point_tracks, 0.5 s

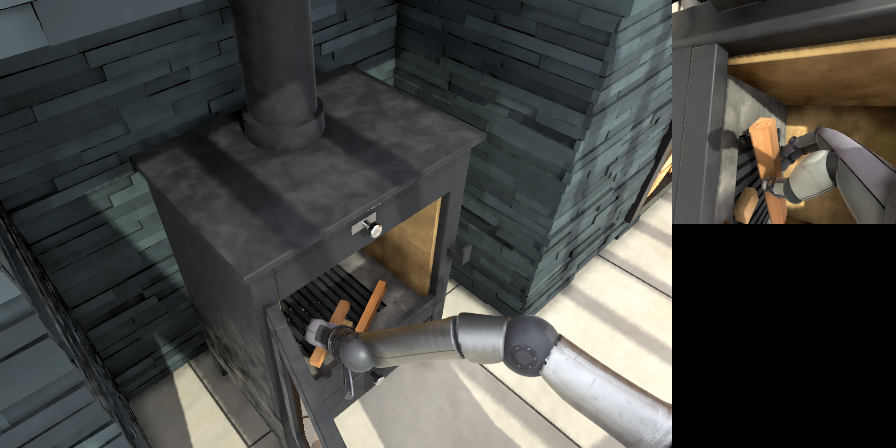R -22 244 1113, 17 18 97, -93 -30 22, 17, tips 13 22 105, 20 51 106, 5 52 105, -8 36 47. Camera 1252, -4 -73 -69
0: (313.0, 337.7, 0.997)
1: (332.6, 338.7, 1.109)
2: (316.9, 332.8, 1.117)
3: (0.013, 0.022, 0.105)
4: (0.020, 0.051, 0.106)
5: (0.005, 0.052, 0.105)
6: (-0.008, 0.036, 0.047)

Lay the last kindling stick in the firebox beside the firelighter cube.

0: (305.2, 341.8, 1.047)
1: (321.2, 340.8, 1.162)
2: (312.2, 337.4, 1.166)
3: (0.015, 0.042, 0.100)
4: (0.018, 0.038, 0.101)
5: (0.005, 0.048, 0.103)
